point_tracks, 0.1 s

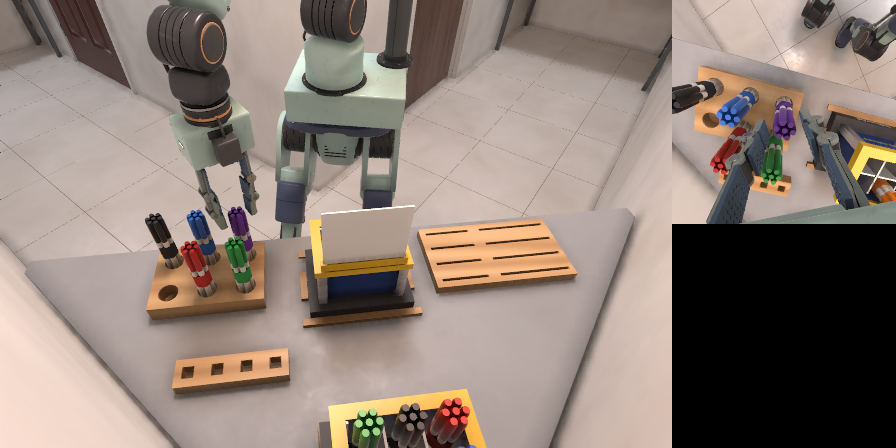R -172 -25 666, 0 68 73, 80 -44 41, 44. Base. Camera 625, 0 -68 -73
0: (217.9, 150.5, 0.578)
1: (216.1, 216.5, 0.653)
2: (250.4, 200.4, 0.679)
base: (0.000, 0.000, 0.000)

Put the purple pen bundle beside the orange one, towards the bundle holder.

0: (217.9, 150.2, 0.578)
1: (227.1, 211.2, 0.661)
2: (239.9, 205.1, 0.671)
